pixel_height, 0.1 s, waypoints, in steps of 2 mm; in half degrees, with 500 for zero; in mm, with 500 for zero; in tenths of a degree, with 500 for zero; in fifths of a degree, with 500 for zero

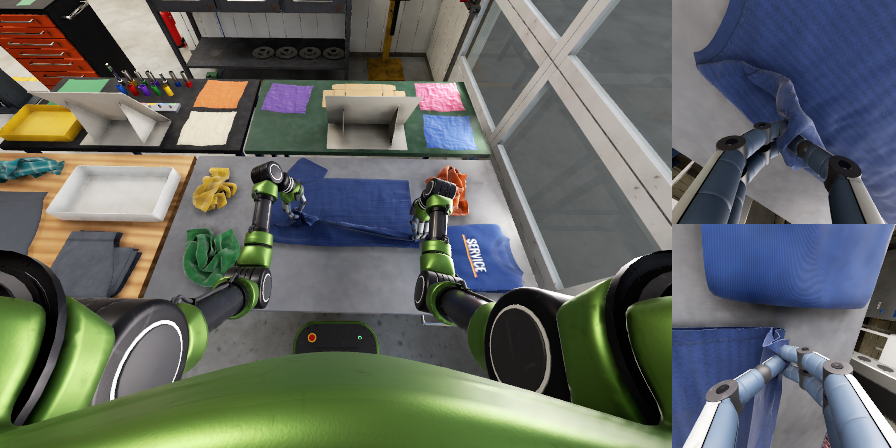R 321 854 399, -1 86 -50, 19 -49 -85, 0, tips 0 -8 145, 12 4 146, -12 5 147. L -159 807 476, 0 98 -20, 80 12 59, 0, tips 0 9 146, 12 -5 147, -12 -5 148. Base. Head 0 62. Camera 1723, 0 88 47, 100 0 0

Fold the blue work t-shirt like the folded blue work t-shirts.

R414232428494500500501t500524486i500482490m500480489 L297208447503501499500t500473485i500521488m500522488 B500500500 E501500
